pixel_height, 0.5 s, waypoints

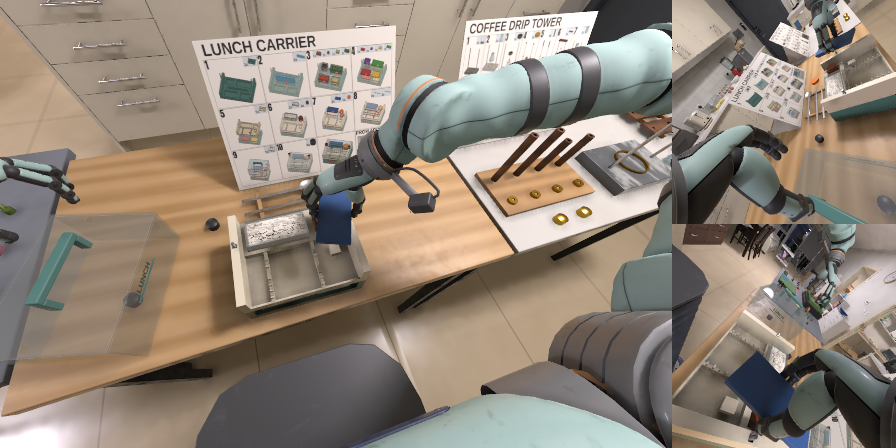R 19 349 230, 1 100 0, -100 1 4, 51, tips 12 6 105, 18 69 106, 3 70 105. L -367 297 175, 0 100 0, -52 0 -85, 61, tips 13 -3 104, 18 -76 105, 3 -76 106. Base. Camera 509, 5 86 51, 100 -6 0

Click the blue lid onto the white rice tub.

R275199178500567501485t501521498i499487498m500494499 L037213213500500500499t500500500i500500500m500500500 B500500500
